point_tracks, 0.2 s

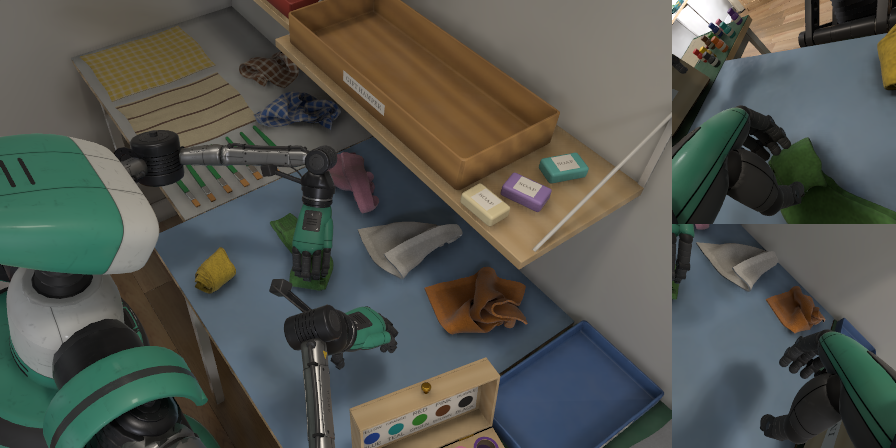R 36 214 1100, 0 66 75, 75 -49 44, 60, tips 15 9 124, 21 84 125, 4 84 125, -13 85 121, -27 87 109. L -62 77 1323, 0 62 78, 17 -77 61, 41, tips 15 -19 124, 21 -75 125, 4 -75 125, -13 -76 122, -28 -78 109. Base. Camera 1092, 1 -67 -75
0: (358.0, 309.0, 1.010)
1: (338.3, 362.4, 1.082)
2: (372.9, 335.4, 1.117)
3: (0.015, 0.009, 0.124)
4: (0.021, 0.084, 0.125)
5: (0.004, 0.084, 0.125)
6: (-0.013, 0.085, 0.121)
7: (-0.027, 0.087, 0.109)
10: (303.0, 224.1, 1.229)
11: (308.0, 248.6, 1.342)
12: (302.0, 272.7, 1.304)
13: (0.015, -0.019, 0.124)
14: (0.021, -0.075, 0.125)
15: (0.004, -0.075, 0.125)
16: (-0.013, -0.076, 0.122)
17: (-0.028, -0.078, 0.109)
base: (0.000, 0.000, 0.000)

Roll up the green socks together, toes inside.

0: (357.9, 308.9, 1.010)
1: (338.2, 362.3, 1.082)
2: (372.7, 335.3, 1.117)
5: (0.004, 0.085, 0.125)
10: (302.0, 229.0, 1.225)
11: (307.3, 252.6, 1.339)
12: (300.7, 279.0, 1.297)
13: (0.015, -0.015, 0.124)
14: (0.021, -0.077, 0.125)
15: (0.004, -0.077, 0.125)
16: (-0.013, -0.077, 0.122)
17: (-0.028, -0.079, 0.109)
